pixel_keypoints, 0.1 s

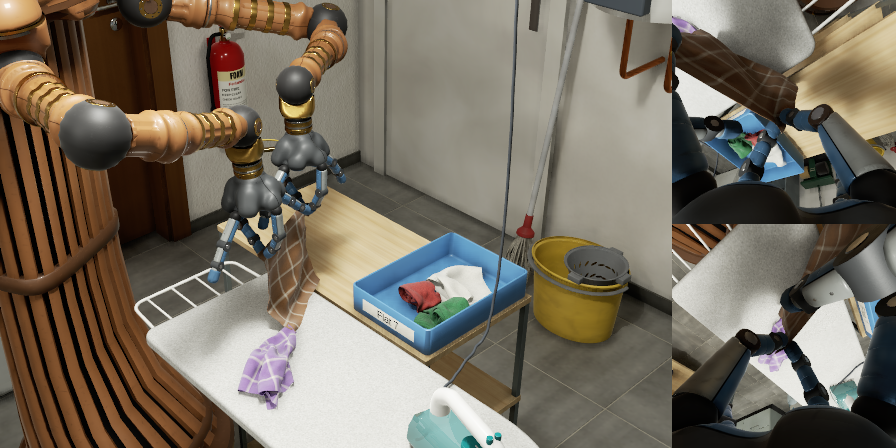R -152 52 1945, 11 85 51, 79 23 -56, 0, tips 0 -6 176, 146 0 157, 1 12 178, -146 0 157. L -71 -40 2095, 5 90 44, -80 -23 56, 0, tips 0 6 176, 139 0 161, 1 -12 178, -140 0 160. Base. Camera 2124, -2 -86 -52

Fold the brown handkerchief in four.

R411468508417541507424544507t500505497i500500500m500488493r500500500 L457405507458478507465481507t500496497i501500499m499511493r499499499 B500500500
